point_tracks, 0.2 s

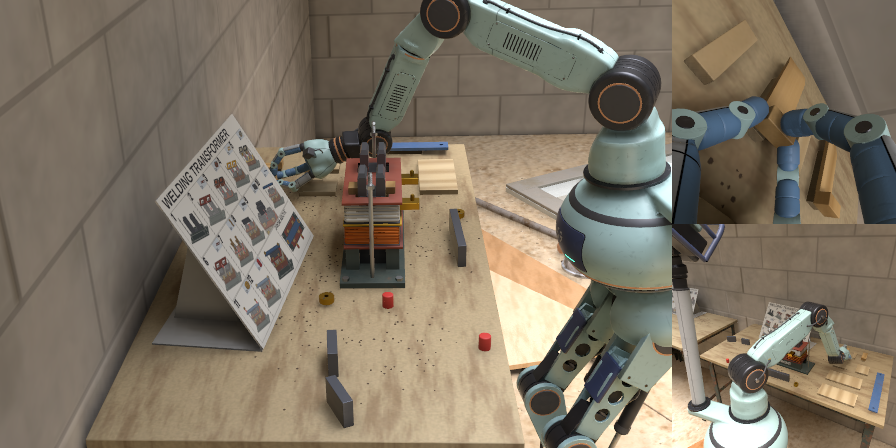R -141 -112 2029, -91 34 23, -15 -79 59, 18, tips 0 -21 146, 5 3 140, -18 15 146. Base. Camera 802, -4 -90 -43
0: (321.0, 155.9, 2.001)
1: (274.6, 180.8, 2.018)
2: (272.8, 168.3, 2.040)
3: (0.000, -0.021, 0.146)
4: (0.005, 0.003, 0.140)
5: (-0.018, 0.015, 0.146)
base: (0.000, 0.000, 0.000)

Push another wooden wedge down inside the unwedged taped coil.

0: (322.7, 143.2, 1.973)
1: (276.8, 168.2, 1.998)
2: (275.6, 160.6, 2.012)
3: (0.000, -0.009, 0.141)
4: (0.004, 0.002, 0.139)
5: (-0.008, -0.002, 0.139)
